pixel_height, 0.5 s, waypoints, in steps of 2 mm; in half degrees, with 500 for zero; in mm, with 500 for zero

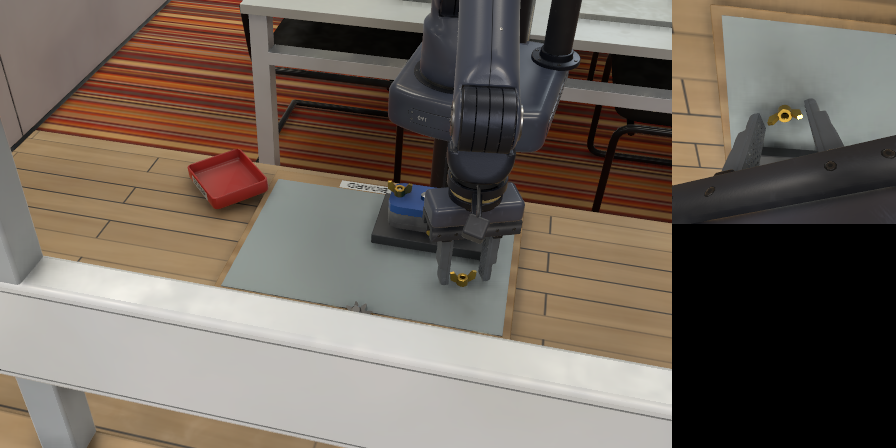R 165 671 746, 0 100 0, -99 0 -14, 44. Camera 1544, 0 62 78, 100 0 0

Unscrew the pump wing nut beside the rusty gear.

R465253451499501499500
